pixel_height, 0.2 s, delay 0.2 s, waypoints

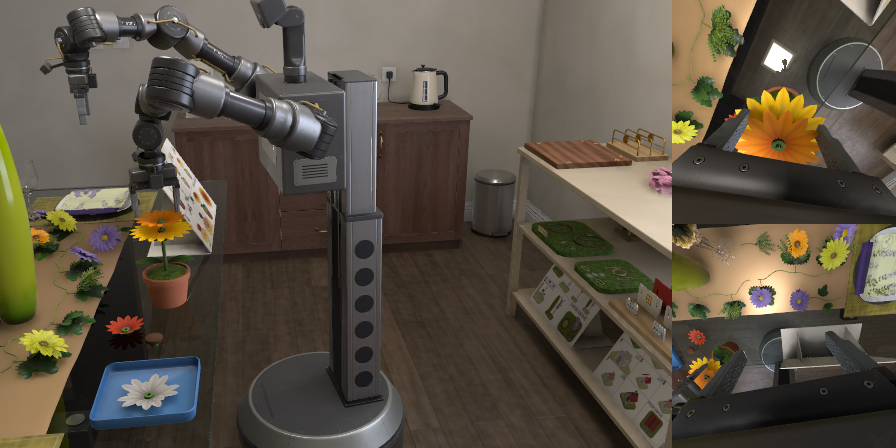R -709 399 1853, 0 100 0, -28 0 96, 110. L -465 597 1602, -1 100 0, 91 1 42, 91. Base. Camera 833, 0 37 93, 100 1 0

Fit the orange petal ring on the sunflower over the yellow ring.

R084115434 L157217222500500500517 B500500500
